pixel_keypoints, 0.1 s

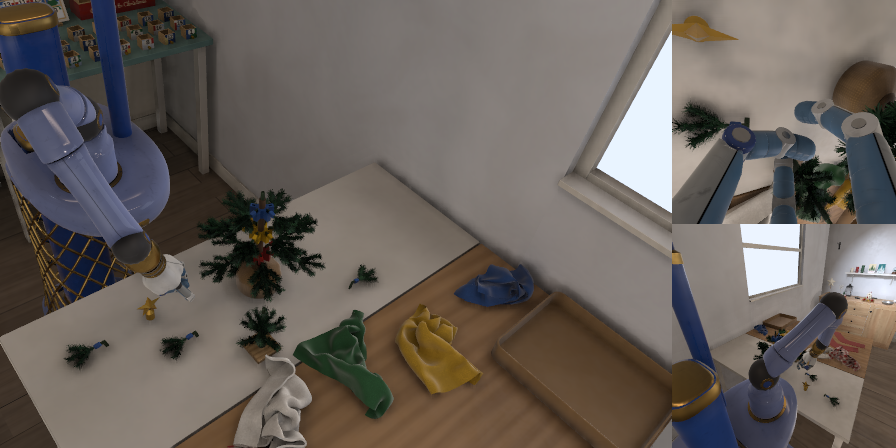R -364 158 1375, 16 46 87, 90 -42 5, 22, tips 0 19 123, 17 10 147, -17 9 147. Base. Camera 1211, 13 -72 -68

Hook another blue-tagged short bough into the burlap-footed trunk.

R323610491339646490357626492t500500499i500500500m499500500 B500500500
